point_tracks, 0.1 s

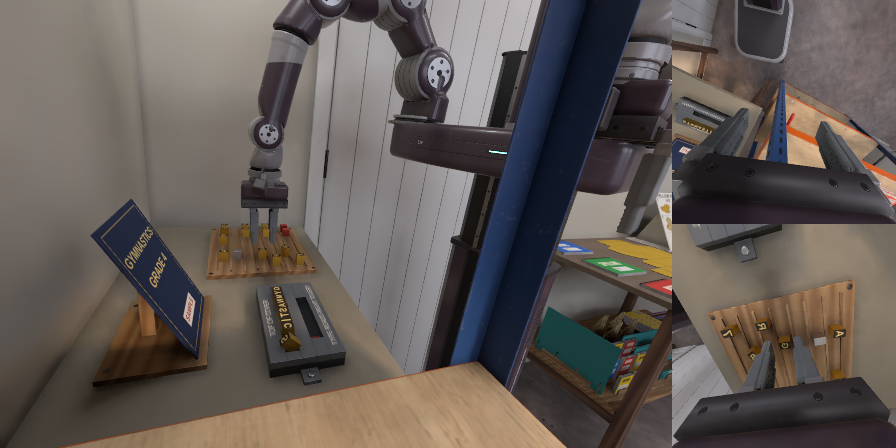R -162 30 675, -10 95 31, -95 0 -32, 28. L 254 -19 332, -11 95 30, 60 30 -74, 94. Base. Camera 1166, 11 -95 -30
0: (263.7, 183.5, 0.638)
1: (273.2, 236.3, 0.683)
2: (251.2, 236.7, 0.668)
10: (607.8, 87.1, 0.296)
11: (635.7, 221.0, 0.290)
12: (512.6, 193.5, 0.374)
base: (0.000, 0.000, 0.000)

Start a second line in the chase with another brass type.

0: (263.5, 186.1, 0.641)
1: (273.0, 238.6, 0.685)
2: (251.0, 239.1, 0.670)
10: (607.7, 87.1, 0.296)
11: (635.8, 221.1, 0.290)
12: (512.6, 193.6, 0.374)
